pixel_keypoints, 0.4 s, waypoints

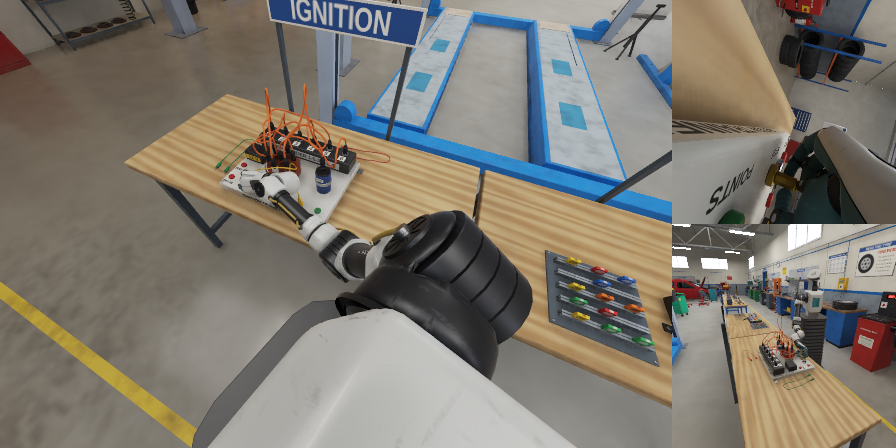R -312 -167 848, -31 -44 84, -94 28 -19, 3, tips 17 36 105, 18 63 108, 7 43 69, -10 41 61, -21 40 55. Base. Head -50 55. Camera 664, 2 -56 -83

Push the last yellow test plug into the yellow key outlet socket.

R418447502422431503413434500t500490502i499504500m499501506r500500503l500500503 B500500501
